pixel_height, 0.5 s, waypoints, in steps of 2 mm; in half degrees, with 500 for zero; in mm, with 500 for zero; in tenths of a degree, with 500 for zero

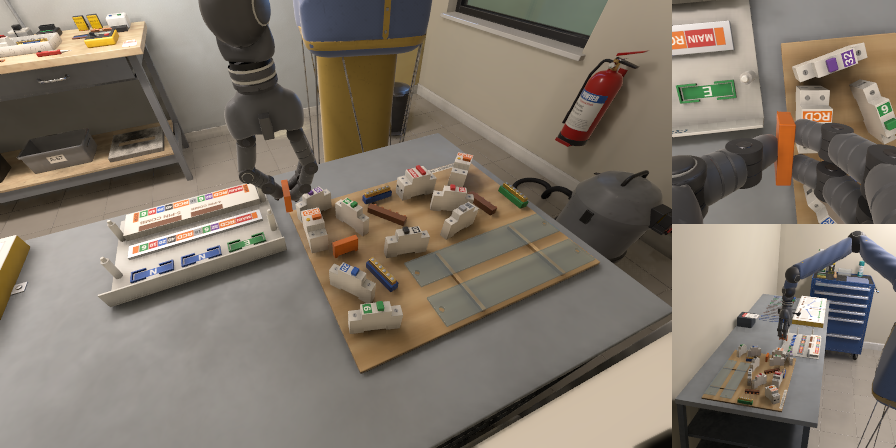R -102 331 418, 6 100 0, 97 -6 23, 6, tips 0 -14 176, 15 14 178, -15 14 178. Base. Camera 1337, -2 71 70, 100 3 0

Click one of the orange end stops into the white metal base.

R245174493500483500494t500526486i500479491m500479491 B500500500
